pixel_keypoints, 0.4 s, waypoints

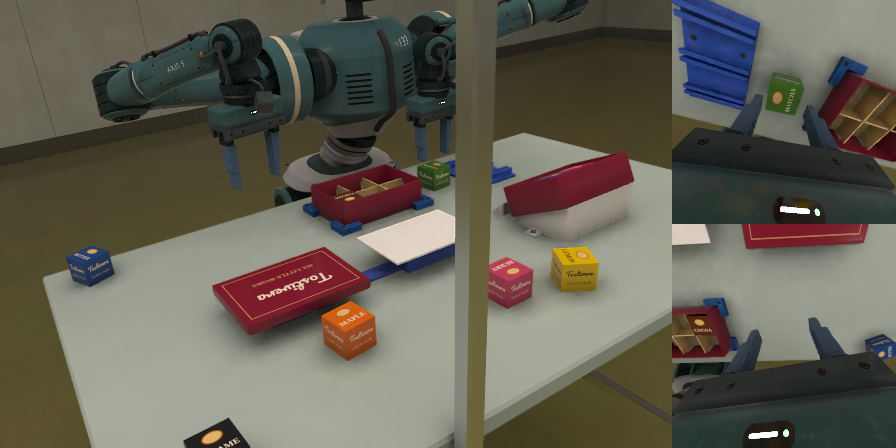R -131 -82 948, 8 90 42, -74 34 -58, 66. L 206 -154 1225, 8 90 42, -79 31 -53, 58. Base. Camera 469, -8 -90 -42

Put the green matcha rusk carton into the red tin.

R408316500 L595325508583415508608400508
